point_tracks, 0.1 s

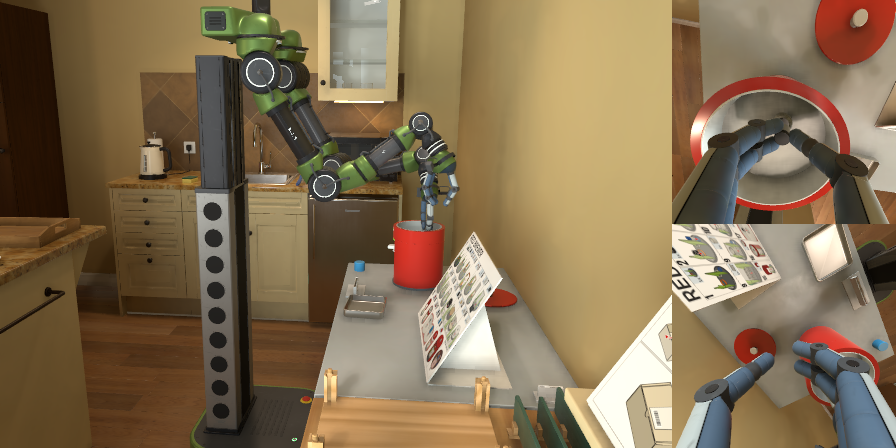R 319 -72 1726, 0 97 23, -84 -12 53, 20, tips 0 -19 146, 12 18 147, -12 18 147. L 315 7 1925, 0 97 23, -1 23 -97, 6, tips 0 13 145, 12 -9 146, -12 -11 146. Base. Camera 656, 1 -97 -23
0: (440.6, 160.5, 1.699)
1: (445.2, 200.2, 1.716)
2: (433.0, 198.9, 1.737)
3: (0.000, -0.019, 0.146)
4: (0.012, 0.018, 0.147)
5: (-0.012, 0.018, 0.147)
10: (428.4, 190.3, 1.898)
11: (427.5, 225.8, 1.913)
12: (426.3, 224.0, 1.938)
13: (0.000, 0.013, 0.145)
14: (0.012, -0.009, 0.146)
15: (-0.012, -0.011, 0.146)
base: (0.000, 0.000, 0.000)

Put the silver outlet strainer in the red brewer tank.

0: (440.6, 160.5, 1.699)
1: (445.1, 200.1, 1.716)
2: (433.1, 198.8, 1.737)
3: (0.000, -0.019, 0.145)
10: (428.3, 190.7, 1.898)
11: (427.4, 226.0, 1.916)
12: (426.5, 224.6, 1.936)
13: (0.000, 0.005, 0.141)
14: (0.012, -0.003, 0.143)
15: (-0.012, -0.002, 0.142)
